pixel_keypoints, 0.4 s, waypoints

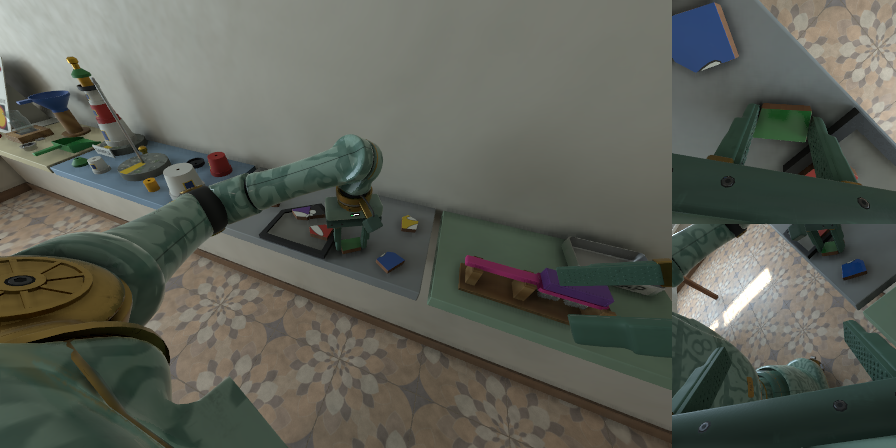R 231 70 230, -75 18 64, 62 -18 77, 110. L 35 44 561, 0 74 68, -99 8 -8, 48. Camera 436, 0 -73 -68

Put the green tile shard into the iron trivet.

L512445457498518453522507475
